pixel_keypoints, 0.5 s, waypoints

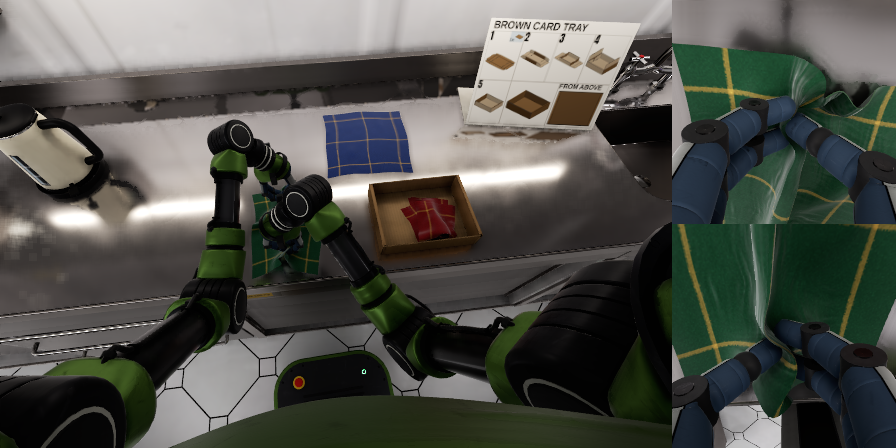R -124 59 774, -1 45 89, 99 -13 7, 0, tips 0 -9 144, 12 2 147, -12 2 145. L -160 -82 858, -1 49 87, 98 -16 10, 0, tips 0 9 144, 12 -1 146, -12 -2 146. Base. Camera 748, 0 -48 -88

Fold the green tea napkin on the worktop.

R438481418t500528483i500475485m500480488 L430389427443435437435437437t500472482i500523486m500522487 B499499500
